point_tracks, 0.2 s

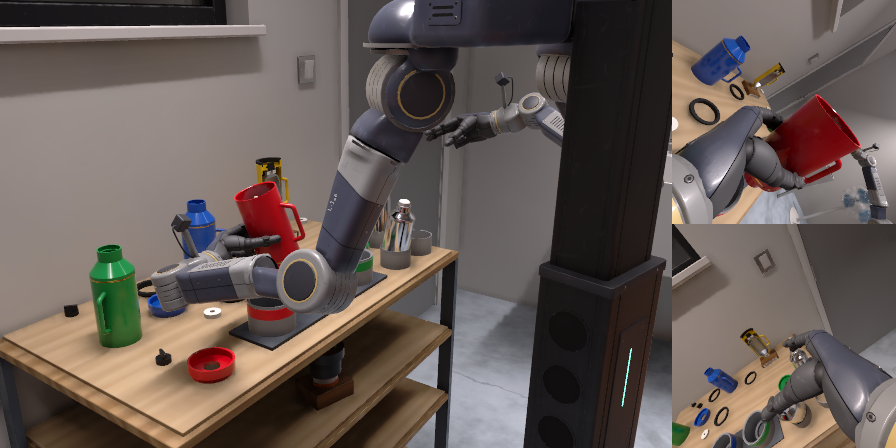R 260 -215 1522, -88 48 -6, -23 -30 93, 96, tips 15 -12 123, 24 104 125, 6 106 126, -10 40 66, -21 40 59. L -140 19 1212, 90 -25 36, 41 21 -89, 79, tips 15 3 125, 24 -91 125, 6 -91 125, -11 -43 56, -22 -41 51. Base. Camera 615, -1 -95 -31
0: (479.2, 115.4, 1.530)
1: (447.4, 141.7, 1.469)
2: (429.6, 134.0, 1.576)
3: (0.015, -0.012, 0.123)
4: (0.024, 0.104, 0.125)
5: (0.006, 0.106, 0.126)
6: (-0.010, 0.040, 0.066)
7: (-0.021, 0.040, 0.059)
10: (206.5, 248.4, 1.169)
11: (272.9, 238.3, 1.168)
12: (257.6, 227.4, 1.256)
13: (0.015, 0.003, 0.125)
14: (0.024, -0.091, 0.125)
15: (0.006, -0.091, 0.125)
16: (-0.011, -0.043, 0.056)
17: (-0.022, -0.041, 0.051)
base: (0.000, 0.000, 0.000)

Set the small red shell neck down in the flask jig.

0: (479.3, 115.4, 1.530)
1: (447.5, 141.7, 1.469)
2: (429.6, 133.9, 1.576)
3: (0.015, -0.013, 0.123)
4: (0.024, 0.106, 0.125)
6: (-0.010, 0.040, 0.065)
10: (205.6, 245.8, 1.161)
11: (272.1, 242.8, 1.177)
12: (257.3, 232.7, 1.250)
13: (0.018, -0.042, 0.121)
14: (0.022, -0.068, 0.124)
15: (0.006, -0.070, 0.122)
16: (-0.011, -0.043, 0.055)
17: (-0.021, -0.041, 0.052)
